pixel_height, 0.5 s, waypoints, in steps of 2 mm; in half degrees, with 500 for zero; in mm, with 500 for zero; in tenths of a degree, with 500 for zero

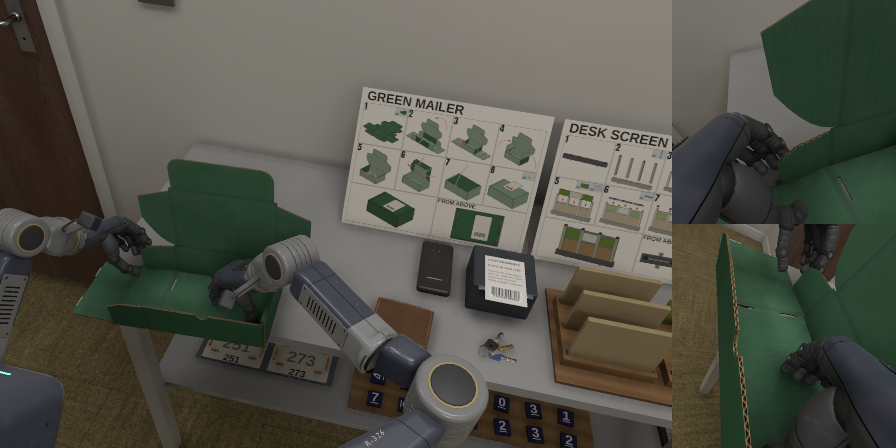R -140 801 611, -7 100 -5, -75 -1 66, 77, tips 15 0 125, 21 93 126, 4 92 124, -12 94 122, -27 95 107. L -331 769 703, 49 87 -1, -11 4 -99, 41, tips 15 -19 124, 21 -75 125, 4 -75 125, -12 -76 122, -28 -78 109. Base. Camera 1568, 4 68 73, 100 -6 0

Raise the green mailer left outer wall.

R234315378499501499501t500500500i500500500m500501501r500499500l500500500 L142278400517503514501t500501500i500501500m500499500r500500500l500500500 B500500500
